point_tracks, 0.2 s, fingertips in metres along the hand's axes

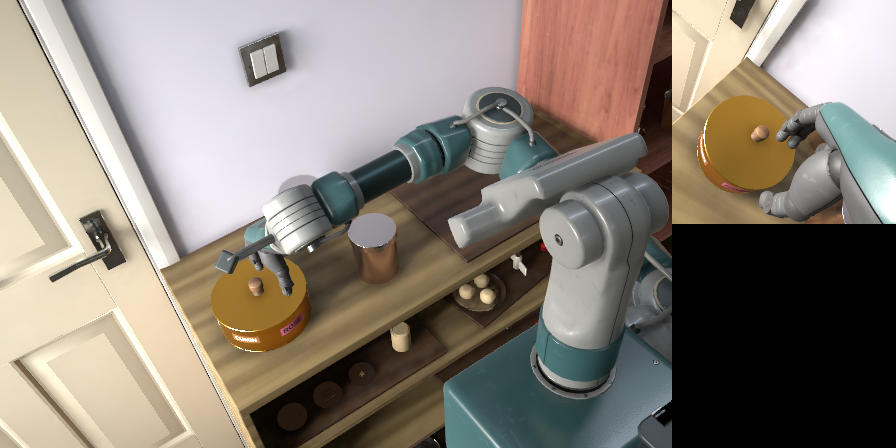R -98 80 1011, 12 70 71, -56 -54 63, 58, tips 15 10 125, 24 83 126, 6 83 125, -10 41 65, -22 40 58. Base. Camera 900, -14 -71 -69
0: (258.4, 220.7, 0.927)
1: (286.0, 288.1, 0.987)
2: (261.6, 259.4, 1.036)
3 thumb: (0.015, 0.010, 0.125)
4 index: (0.024, 0.083, 0.126)
5 middle: (0.006, 0.083, 0.125)
6 ring: (-0.010, 0.041, 0.065)
7 little: (-0.022, 0.040, 0.058)
base: (0.000, 0.000, 0.000)

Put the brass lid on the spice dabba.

0: (265.8, 223.9, 0.916)
1: (293.5, 292.0, 0.976)
2: (268.6, 262.9, 1.025)
7 little: (-0.022, 0.040, 0.059)
